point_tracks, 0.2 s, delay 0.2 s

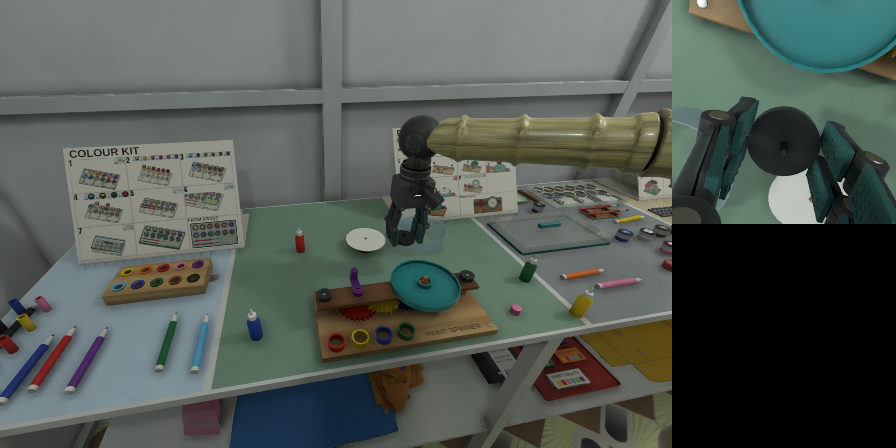R 166 23 701, -1 84 55, -98 9 -15, 51. Base. Camera 1305, 0 -84 -54
0: (411.2, 187.6, 0.635)
1: (417.6, 231.1, 0.707)
2: (389.6, 233.9, 0.696)
base: (0.000, 0.000, 0.000)

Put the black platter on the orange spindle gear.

0: (432.8, 205.0, 0.549)
1: (435.9, 253.2, 0.618)
2: (408.4, 256.4, 0.609)
